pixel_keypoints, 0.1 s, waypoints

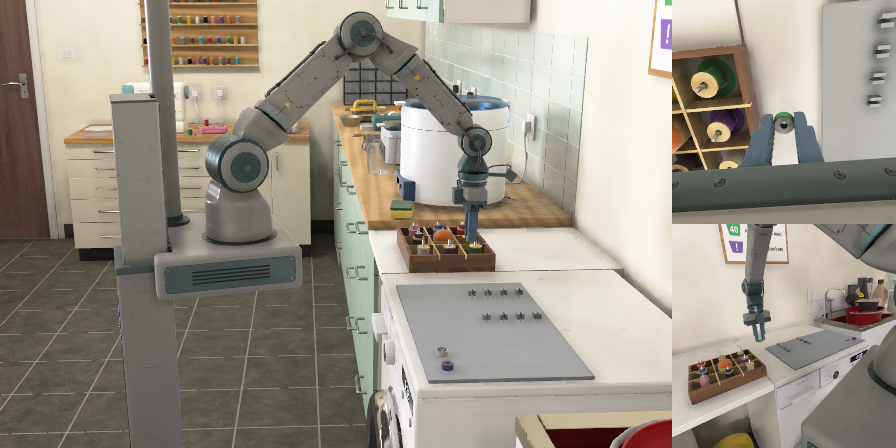R 316 25 1843, 1 97 26, 4 26 -97, 19. Base. Camera 624, 0 -96 -27

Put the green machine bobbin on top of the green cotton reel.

R639433535636503530637507541 B500500501
